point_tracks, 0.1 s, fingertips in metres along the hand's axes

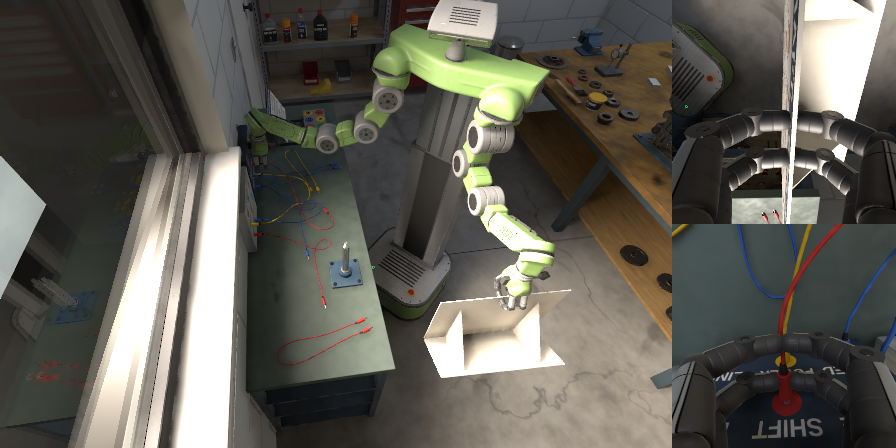R -338 -270 1681, -4 63 77, 9 77 -63, 0, tips 18 -7 131, 18 5 131, -18 10 129, -18 -10 129. L 539 238 1166, 1 63 77, 10 77 -63, 0, tips 18 13 129, 18 -2 128, -18 -2 129, -18 13 129. Base. Camera 1250, -1 -63 -78
0: (258.6, 143.6, 1.588)
1: (261.9, 163.0, 1.687)
2: (261.7, 165.9, 1.675)
3 thumb: (0.018, -0.007, 0.131)
4 index: (0.018, 0.005, 0.131)
5 middle: (-0.018, 0.010, 0.129)
6 ring: (-0.018, -0.010, 0.129)
10: (517.7, 277.9, 1.073)
11: (504.7, 300.2, 1.159)
12: (502.3, 294.5, 1.172)
13 thumb: (0.018, 0.013, 0.129)
14 index: (0.018, -0.002, 0.128)
15 middle: (-0.018, -0.002, 0.129)
16 ring: (-0.018, 0.013, 0.129)
base: (0.000, 0.000, 0.000)

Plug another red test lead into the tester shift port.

0: (256.8, 143.5, 1.585)
1: (260.0, 162.9, 1.685)
2: (259.8, 165.8, 1.672)
3 thumb: (0.018, 0.015, 0.112)
4 index: (0.018, -0.026, 0.101)
5 middle: (-0.018, -0.020, 0.105)
6 ring: (-0.018, 0.020, 0.105)
10: (517.7, 277.8, 1.072)
11: (504.7, 300.1, 1.158)
12: (502.3, 294.5, 1.171)
13 thumb: (0.018, 0.002, 0.121)
14 index: (0.018, 0.014, 0.114)
15 middle: (-0.018, 0.015, 0.114)
16 ring: (-0.018, -0.004, 0.119)
